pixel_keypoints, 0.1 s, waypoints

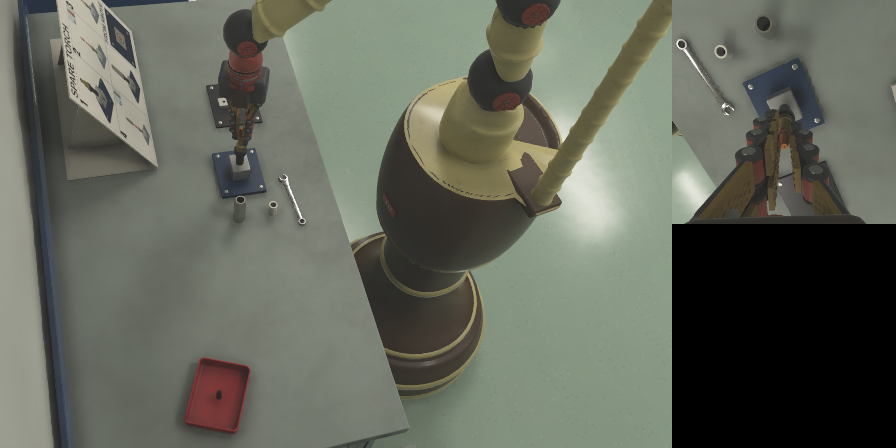R -196 -191 1602, -14 53 84, -99 -16 -6, 8. Base. Camera 1432, 14 -53 -84

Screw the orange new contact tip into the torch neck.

R405303500408364499399359501 B501500500
